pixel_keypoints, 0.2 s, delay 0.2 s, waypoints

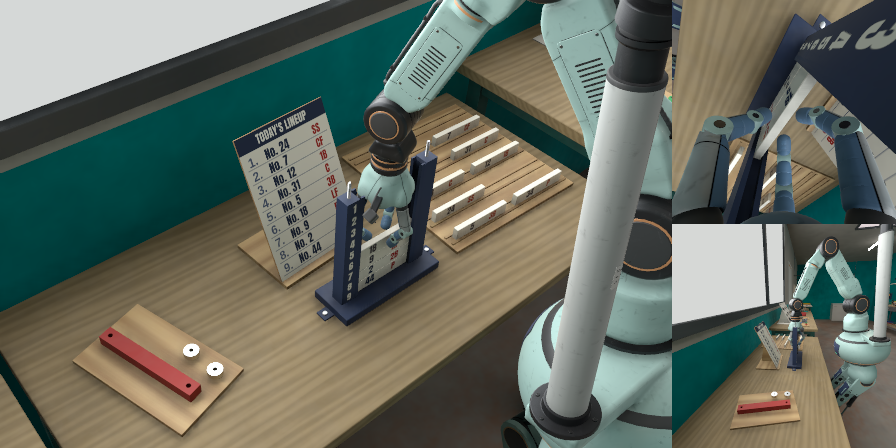R 79 14 1311, -3 72 69, -65 -54 53, 33, tips 0 -25 147, 21 12 147, -21 12 146. Base. Camera 1036, 3 -72 -69

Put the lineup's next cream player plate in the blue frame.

R573437465577531467555505468t500499500i500500500m500500500 B499500500
